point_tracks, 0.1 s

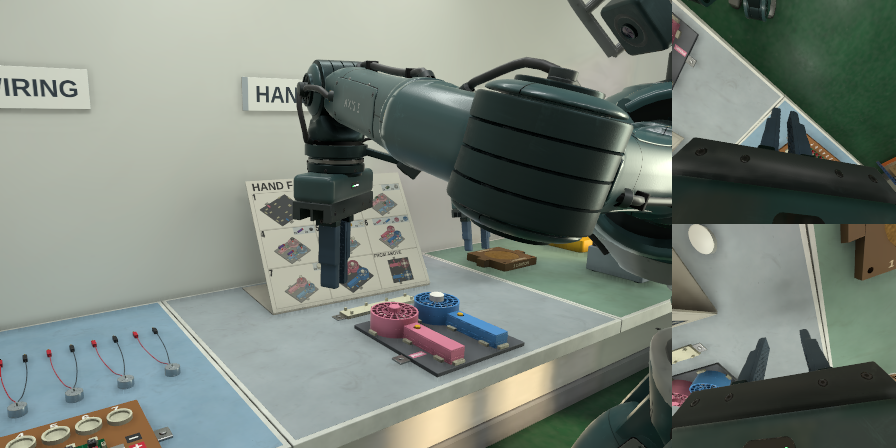R 353 53 1302, 7 100 5, 89 -9 44, 44. L -2 59 606, -1 98 21, -45 18 -87, 12. Base. Camera 417, 1 -98 -21
0: (473.1, 196.2, 1.296)
1: (466.0, 245.4, 1.288)
2: (485.7, 242.7, 1.316)
10: (334.8, 170.8, 0.581)
11: (327.1, 277.3, 0.592)
12: (339.3, 270.1, 0.620)
base: (0.000, 0.000, 0.000)

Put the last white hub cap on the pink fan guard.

0: (467.5, 194.6, 1.315)
1: (456.4, 242.4, 1.312)
2: (480.0, 241.6, 1.324)
10: (334.7, 170.7, 0.581)
11: (327.0, 277.2, 0.592)
12: (339.3, 270.0, 0.620)
